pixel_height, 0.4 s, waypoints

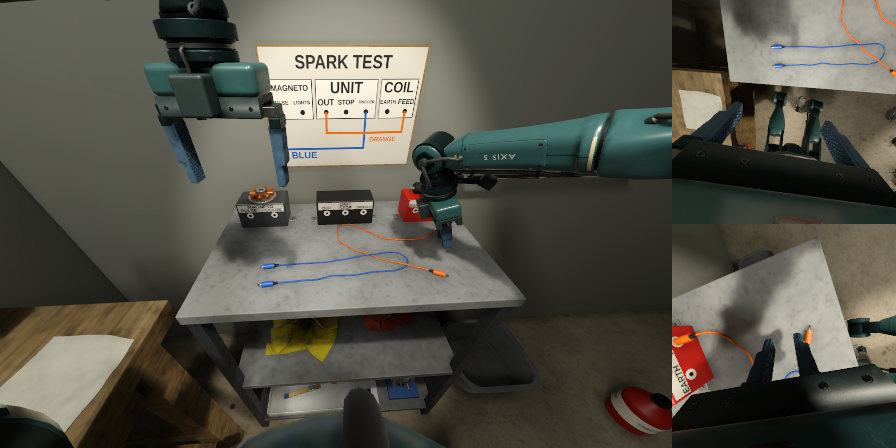R 252 336 400, 34 94 -4, -7 -2 -100, 27. L -130 125 280, 0 100 0, 100 0 -9, 110. Camera 418, 0 60 80, 100 0 0

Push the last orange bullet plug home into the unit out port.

R442249071502534500500 L237173293
